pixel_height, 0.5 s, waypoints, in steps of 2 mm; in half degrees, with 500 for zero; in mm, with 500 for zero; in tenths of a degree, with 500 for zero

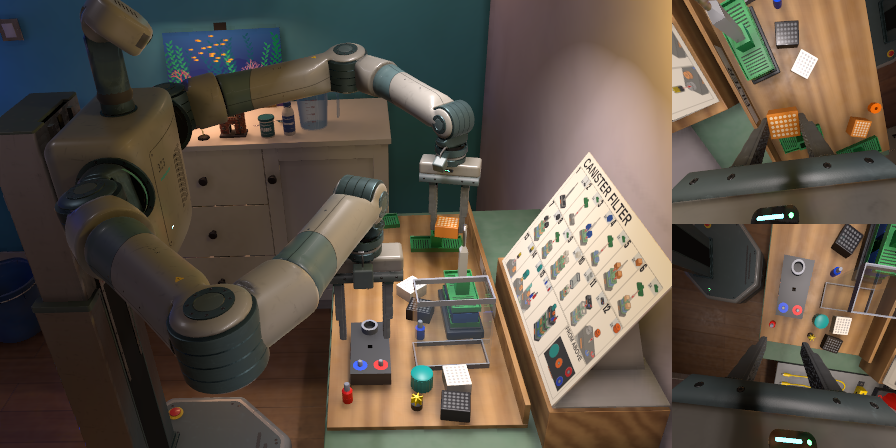R 10 729 839, 0 100 0, 100 0 -1, 63. L 215 770 1236, 0 100 1, -96 0 28, 52. Base. Camera 1720, -3 52 85, 100 5 0

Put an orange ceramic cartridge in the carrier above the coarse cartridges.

R364329495 L459248480500470499497 B500500500
